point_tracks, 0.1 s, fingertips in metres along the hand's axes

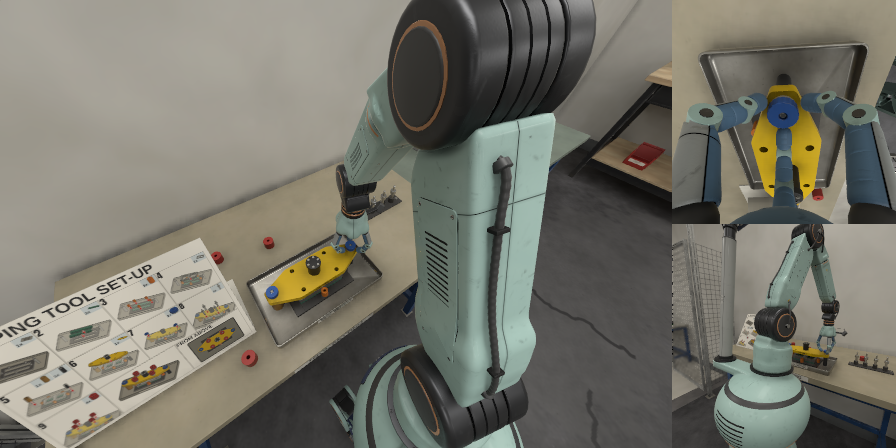R 43 63 718, 0 64 77, 3 77 -64, 39, tips 0 -28 147, 24 14 147, -23 14 146. Base. Camera 694, 0 -64 -77
0: (351.4, 217.6, 0.626)
1: (348.7, 236.1, 0.737)
2: (350.0, 252.5, 0.699)
3 thumb: (0.000, -0.028, 0.147)
4 index: (0.024, 0.014, 0.147)
5 middle: (-0.023, 0.014, 0.146)
base: (0.000, 0.000, 0.000)

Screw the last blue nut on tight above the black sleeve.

0: (351.5, 217.6, 0.626)
1: (348.8, 237.4, 0.734)
2: (349.9, 251.0, 0.703)
3 thumb: (0.000, -0.022, 0.147)
4 index: (0.020, 0.011, 0.147)
5 middle: (-0.019, 0.012, 0.146)
